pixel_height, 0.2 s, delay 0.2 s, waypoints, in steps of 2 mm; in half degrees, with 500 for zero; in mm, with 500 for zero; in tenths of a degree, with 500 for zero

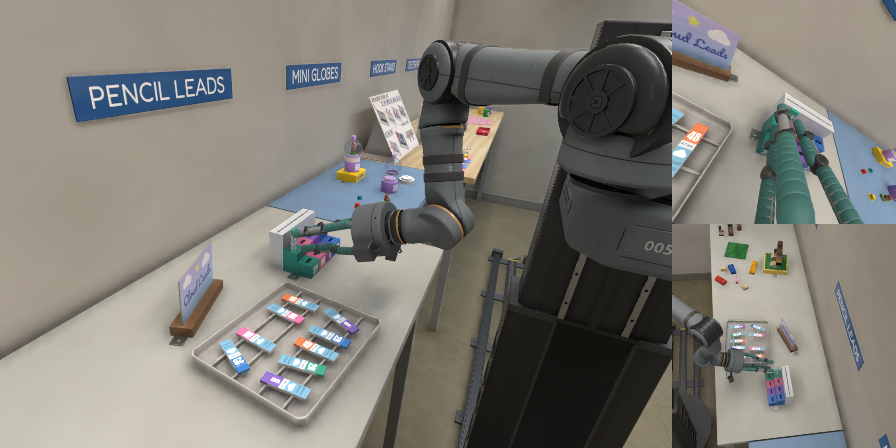R -43 375 726, -82 37 44, -22 -91 35, 30. Base. Camera 1293, 2 43 90, 100 -5 0

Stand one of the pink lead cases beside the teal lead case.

R303252454449541519500 B500500500
